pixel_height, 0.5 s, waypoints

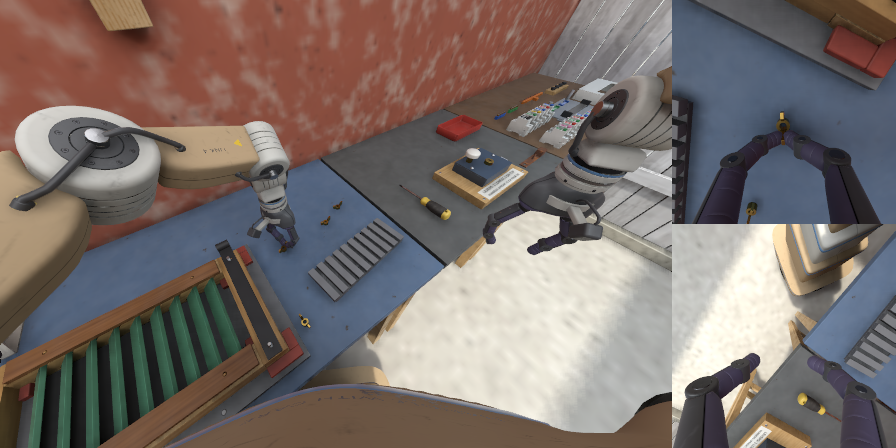R 330 342 243, 0 100 0, -94 0 33, 54, tips 0 -36 146, 0 35 146. L -141 508 364, 0 100 -1, -88 0 47, 0, tips 0 7 145, 0 -8 146. Base. Camera 528, 0 76 65, 100 0 0

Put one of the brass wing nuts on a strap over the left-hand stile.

R512242186500500500501t500500500i500500500 L281231067t500478487i500533479 B500500500
